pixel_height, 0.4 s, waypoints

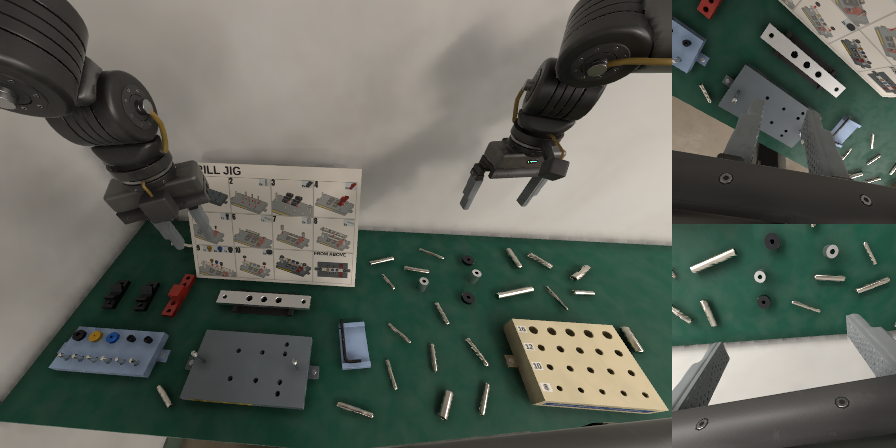R 318 343 385, 0 100 0, -100 0 -8, 110. L -237 327 278, 6 100 -1, 93 -5 36, 37. Base. Camera 604, 0 73 68, 100 0 0

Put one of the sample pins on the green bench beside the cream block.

R495200260 L138215263493442493493 B500500500
